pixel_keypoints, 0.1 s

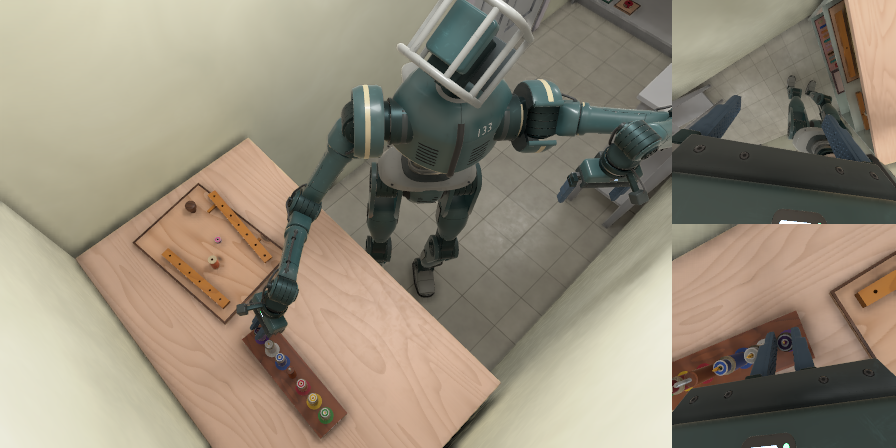R -217 294 1333, -42 62 66, -52 -76 39, 20. L 575 -65 1108, 1 45 89, -100 4 0, 110. Base. Camera 1421, -1 -45 -89

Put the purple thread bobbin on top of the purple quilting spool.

R435625500425669498416646501 L775413500
